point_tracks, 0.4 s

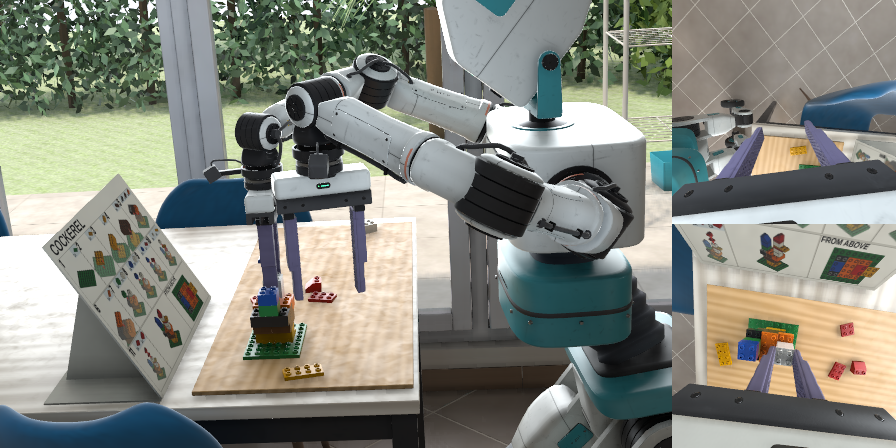R -110 93 1759, 7 95 31, 7 -31 95, 31. L -10 86 1420, 7 95 31, -98 12 -14, 76. Base. Camera 733, -7 -95 -30
0: (265.0, 210.9, 1.722)
1: (269.4, 282.6, 1.735)
2: (273.2, 272.0, 1.783)
10: (321.4, 202.5, 1.383)
11: (294.1, 289.3, 1.413)
12: (361.7, 280.5, 1.426)
base: (0.000, 0.000, 0.000)

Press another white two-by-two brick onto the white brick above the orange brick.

0: (265.0, 210.9, 1.722)
1: (268.9, 284.0, 1.729)
2: (273.7, 270.7, 1.789)
10: (321.4, 202.2, 1.383)
11: (294.0, 289.0, 1.413)
12: (361.6, 280.2, 1.426)
